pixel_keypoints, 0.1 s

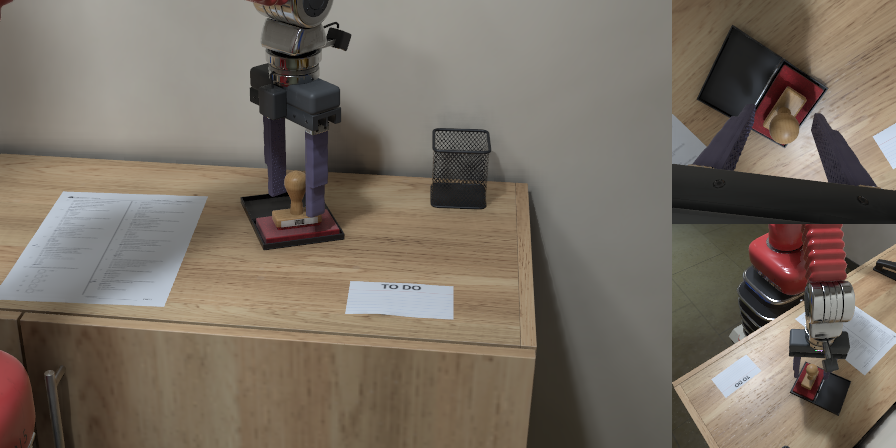R -53 -37 1472, 0 89 46, 64 36 -68, 70. Camera 706, 0 -89 -46

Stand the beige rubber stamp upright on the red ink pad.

R458299491439412491481445491
